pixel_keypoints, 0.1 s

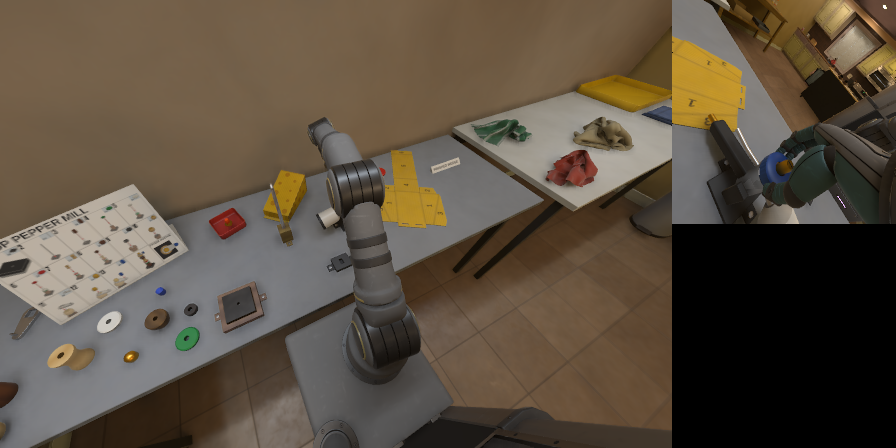R 44 -85 726, 0 62 79, 70 56 -45, 34, tips 12 16 104, 21 62 105, 6 63 105. Base. Head -26 52. Camera 639, 0 -62 -79

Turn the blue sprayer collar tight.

R514415499509454497515465501t506523494i498489497m499488496 E501500
